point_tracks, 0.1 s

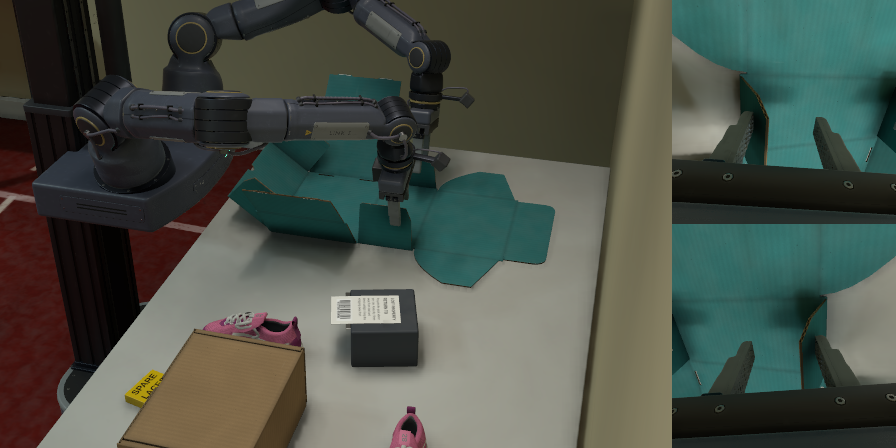R 124 -34 1893, 9 67 73, -26 73 -63, 60. L 175 -126 2039, -6 96 28, -27 25 -93, 60. Base. Camera 1046, -2 -85 -53
0: (395.8, 161.4, 1.805)
1: (402.8, 191.2, 1.918)
2: (393.7, 220.6, 1.868)
10: (423.6, 106.4, 2.006)
11: (414.7, 166.7, 2.002)
12: (422.1, 159.4, 2.076)
base: (0.000, 0.000, 0.000)

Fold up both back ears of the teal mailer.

0: (394.9, 163.0, 1.799)
1: (399.3, 205.0, 1.899)
2: (389.3, 227.9, 1.837)
10: (424.8, 105.5, 2.012)
11: (418.3, 165.8, 2.035)
12: (425.9, 150.7, 2.103)
